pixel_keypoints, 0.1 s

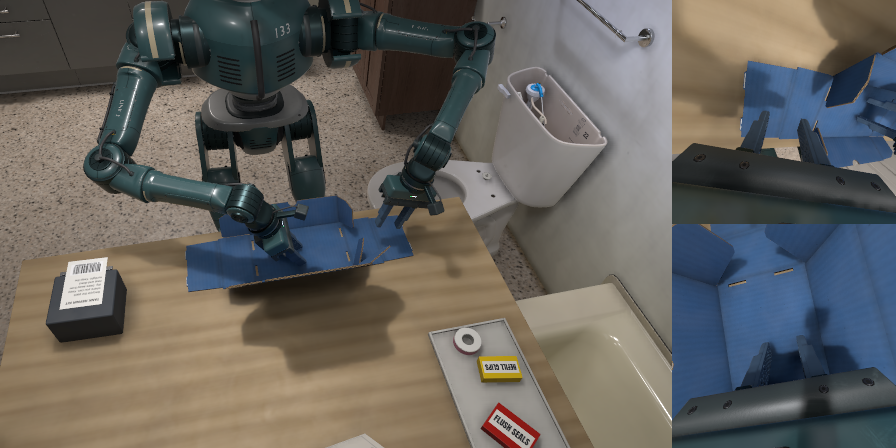R -85 65 1139, 44 50 74, 23 74 -64, 36. L 122 -5 1153, -34 66 66, -91 -7 -40, 41. Base. Camera 924, 4 -65 -75

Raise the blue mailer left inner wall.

R435507512459530513465562510 L572437492538492493559495491
